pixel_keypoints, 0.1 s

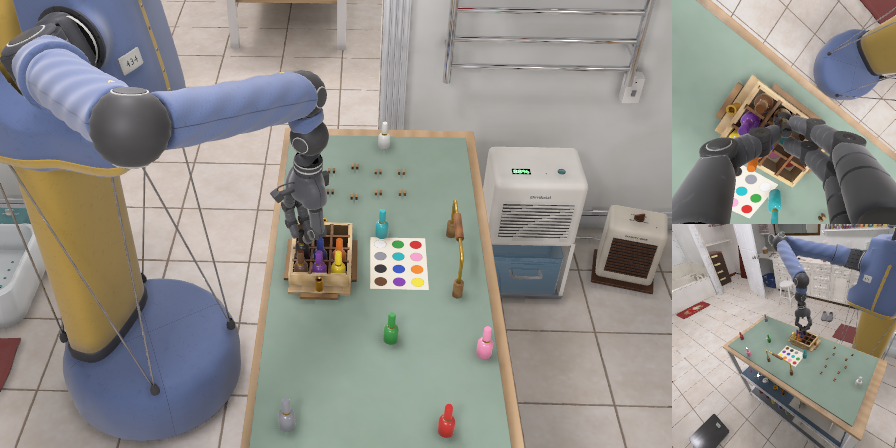R -68 18 1802, -6 72 69, -52 -61 60, 4, tips 0 -14 176, 15 15 178, -15 10 176. Base. Camera 1309, 0 -75 -66

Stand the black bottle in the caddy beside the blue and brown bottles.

R470458506470523507467515504t500506497i500490496m500500500 B500500500
